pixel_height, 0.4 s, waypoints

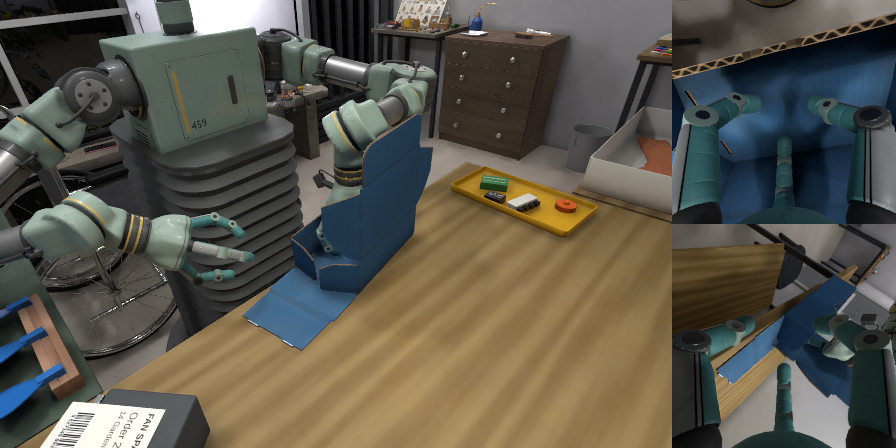R -197 428 555, 79 53 32, 49 -85 20, 69, tips 0 -43 147, 37 21 146, -37 21 147. L 12 469 618, 0 100 1, 31 -1 95, 54, tips 0 36 145, 30 -16 145, -30 -17 145. Base. Camera 485, -3 56 83, 100 5 0

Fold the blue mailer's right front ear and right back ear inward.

R235254056500500500501t500500500i500501500m500500500 L351249005499513501508t500503501i503497502m497497502 B500500500
